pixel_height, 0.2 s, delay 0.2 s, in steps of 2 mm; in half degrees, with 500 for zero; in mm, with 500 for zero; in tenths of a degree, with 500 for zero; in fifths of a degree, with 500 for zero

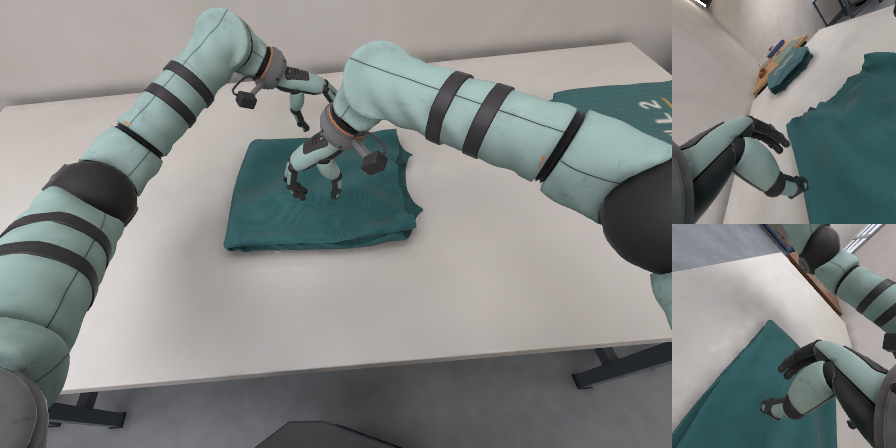R -56 387 337, 6 100 -1, -99 6 12, 40, tips 13 13 105, 17 65 105, 4 65 106. L -57 381 511, 14 99 3, -96 14 -23, 45, tips 13 -11 104, 17 -68 106, 3 -68 105. Base. Head 18 42. Camera 1269, -6 81 58, 100 7 0

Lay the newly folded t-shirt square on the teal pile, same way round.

R318192441500500500501t500501500i500500500m500500500 L320120444500500500500t500500500i500500500m500500500 B498506500
